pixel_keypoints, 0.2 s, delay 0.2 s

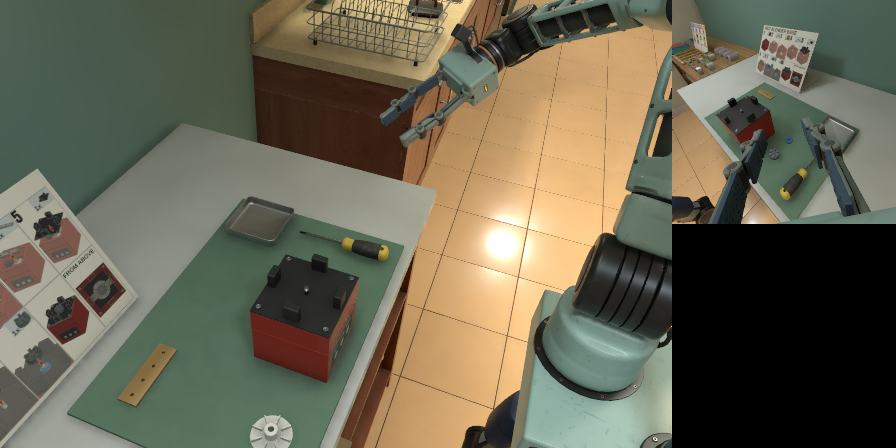R 118 -180 1005, -80 60 2, -50 -68 53, 52. Base. Camera 855, 5 -74 -67

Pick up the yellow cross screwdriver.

R626367519559386529561360546
